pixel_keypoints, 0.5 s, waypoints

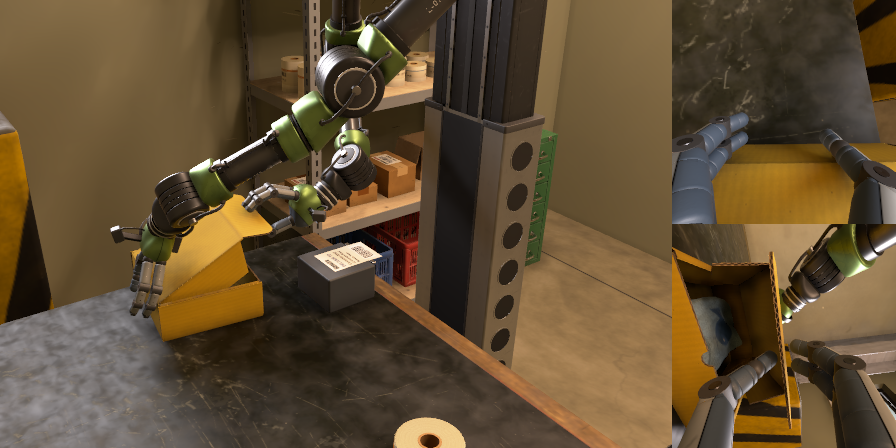R -166 -22 1403, -89 14 -43, 6 -91 -41, 14, tips 0 -16 145, 12 15 147, -12 14 146. L -367 134 1321, -36 90 24, -36 -38 86, 78, tips 0 48 146, 12 -47 147, -12 -47 147. Base. Camera 1612, 0 -90 -44

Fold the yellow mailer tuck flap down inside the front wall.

R470468499414489498415469500t500504500i500495500m500496500 L322520500300588500306624500t500500500m500501500
